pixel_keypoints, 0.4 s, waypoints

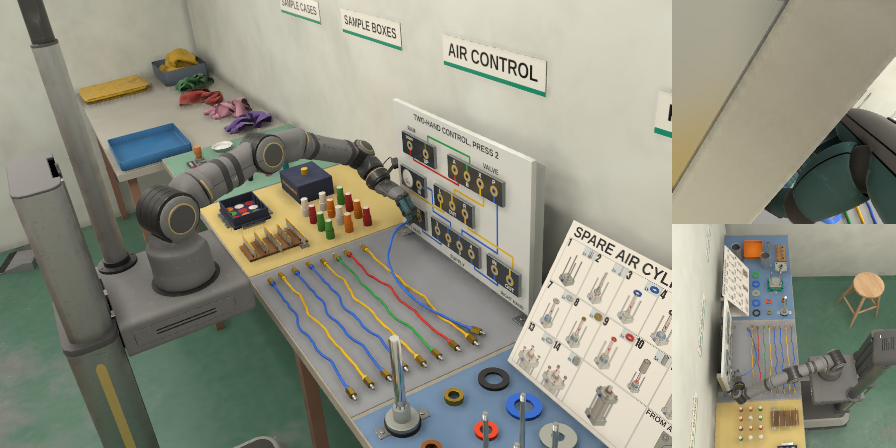R 187 -14 1638, 45 87 21, 28 9 -96, 9, tips 14 28 104, 17 50 105, 4 50 105. Base. Camera 881, -12 -87 -48

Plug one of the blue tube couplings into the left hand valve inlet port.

R552427502572489499575489504t504529486i499480491m500490495 B500500500
